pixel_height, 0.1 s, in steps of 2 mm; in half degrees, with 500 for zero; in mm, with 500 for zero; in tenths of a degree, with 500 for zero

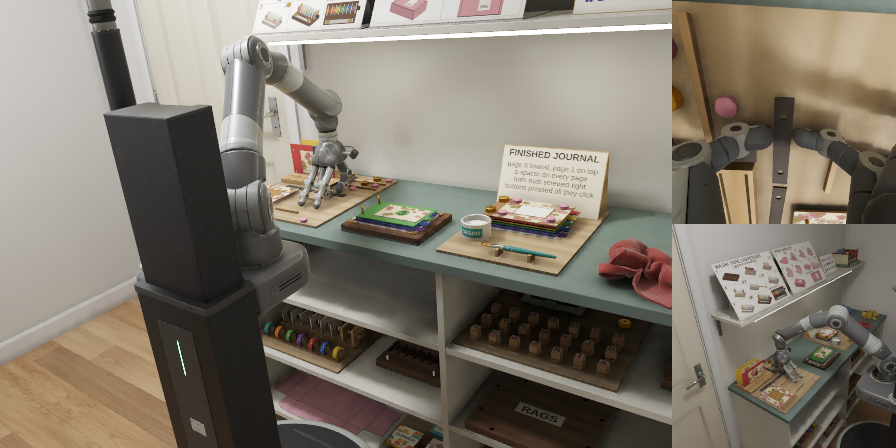R -68 604 1763, 0 100 0, -62 0 -78, 21, tips 0 -23 158, 30 124 157, 0 21 160, -30 123 158. Base. Camera 1435, -4 37 93, 99 11 0

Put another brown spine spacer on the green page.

R334193415500500500501t500500500i500500500m500500501r500502498 B500500500
